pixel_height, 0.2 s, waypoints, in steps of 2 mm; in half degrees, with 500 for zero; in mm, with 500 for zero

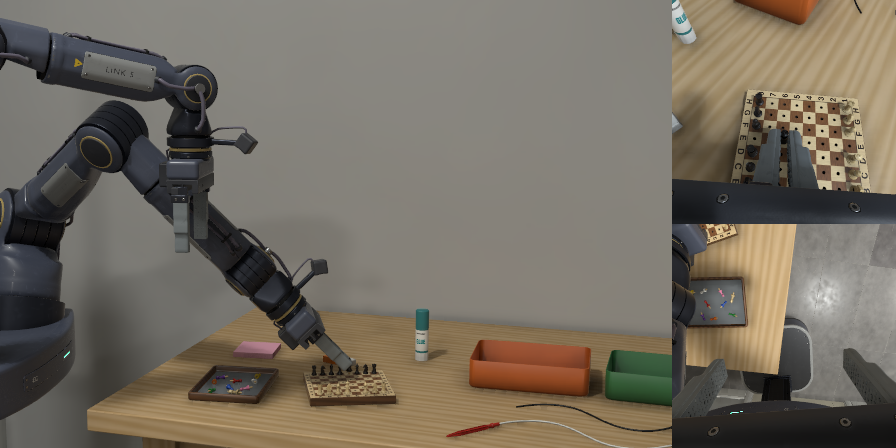R -216 259 1517, 0 100 0, -9 0 -100, 110. L 14 498 1683, 70 71 8, 11 0 -99, 6. Camera 1347, 0 15 99, 100 0 0

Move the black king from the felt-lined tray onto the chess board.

R191237544500500500500 L343360424501500496501
